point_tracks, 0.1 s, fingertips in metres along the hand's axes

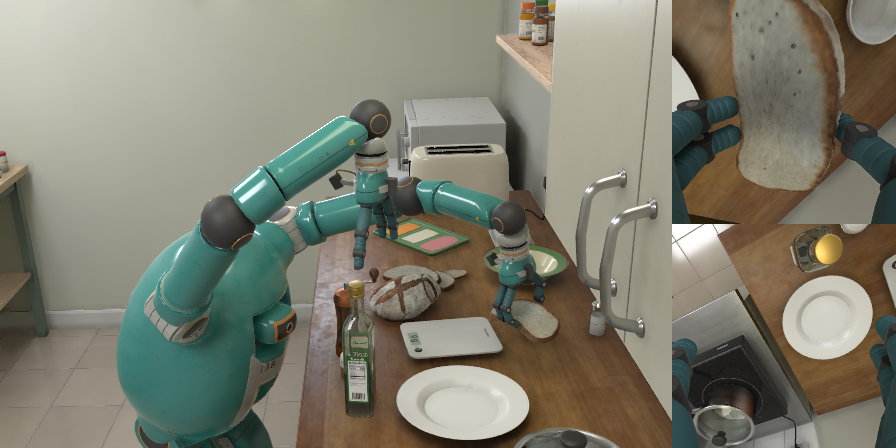R 70 39 1466, 5 93 36, 40 -35 85, 126, tips 0 -75 146, 12 74 147, -12 74 147. L 413 195 1757, 23 88 41, 81 -41 42, 64, tips 0 42 145, 12 -39 142, -12 -39 142. Base. Camera 1867, -4 -93 -36
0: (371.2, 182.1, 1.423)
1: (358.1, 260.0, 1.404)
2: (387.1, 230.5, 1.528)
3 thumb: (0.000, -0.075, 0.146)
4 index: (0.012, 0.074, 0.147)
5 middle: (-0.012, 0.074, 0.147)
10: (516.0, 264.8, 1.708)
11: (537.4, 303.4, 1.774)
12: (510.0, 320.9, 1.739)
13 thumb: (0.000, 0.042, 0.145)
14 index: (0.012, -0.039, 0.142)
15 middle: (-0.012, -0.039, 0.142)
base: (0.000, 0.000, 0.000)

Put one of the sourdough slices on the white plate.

0: (371.0, 182.0, 1.423)
1: (357.9, 259.9, 1.404)
2: (386.9, 230.3, 1.528)
10: (507.2, 270.9, 1.686)
11: (523.0, 312.5, 1.752)
12: (502.7, 327.0, 1.715)
13 thumb: (0.000, 0.040, 0.145)
14 index: (0.012, -0.037, 0.142)
15 middle: (-0.012, -0.037, 0.142)
